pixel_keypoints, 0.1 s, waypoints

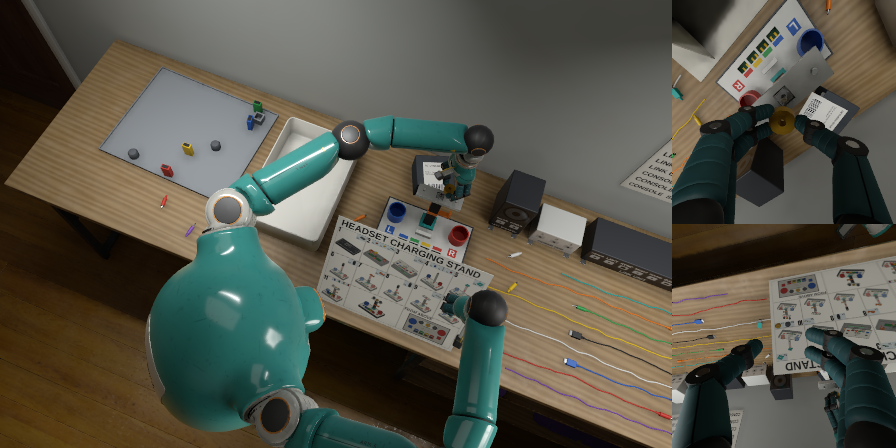R 298 209 1204, 7 21 97, -87 -46 17, 47, tips 0 -33 146, 12 31 146, -12 31 146. L 312 -100 1437, -9 41 91, -39 -85 34, 21, tips 0 19 145, 12 -19 146, -12 -19 146. Base. Camera 1492, 6 -41 -91

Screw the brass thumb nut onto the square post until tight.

R638630499t500500500i500499500m500500500 L619414498604441497609452500t500485494i500514495m500512496 B500500500
